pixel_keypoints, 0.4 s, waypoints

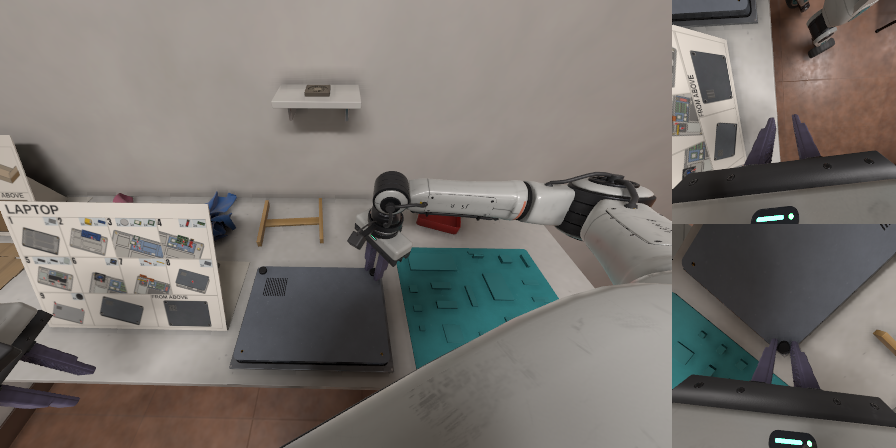R 99 121 603, 0 68 73, -57 -60 56, 25. L -423 260 374, 0 68 73, 8 73 -68, 31. Base. Head -24 47. Camera 1368, 0 -68 -73

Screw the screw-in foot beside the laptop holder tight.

R543525500540574506533561494 L160713501228768501249711501 B500500500
